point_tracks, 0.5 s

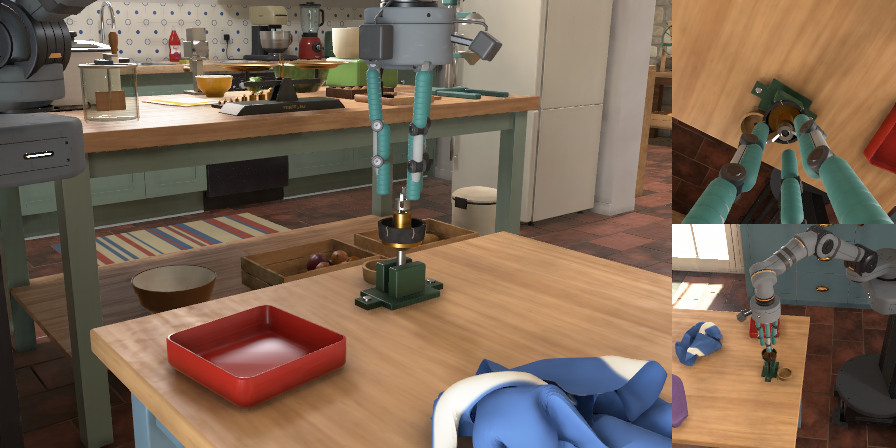R 81 -48 850, 0 97 26, 34 25 -91, 33. Base. Camera 314, 0 -97 -26
0: (406.3, 78.8, 0.819)
1: (394.1, 178.1, 0.874)
2: (413.2, 186.9, 0.826)
base: (0.000, 0.000, 0.000)

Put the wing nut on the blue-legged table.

0: (405.8, 91.2, 0.822)
1: (397.4, 191.1, 0.868)
2: (408.8, 196.8, 0.839)
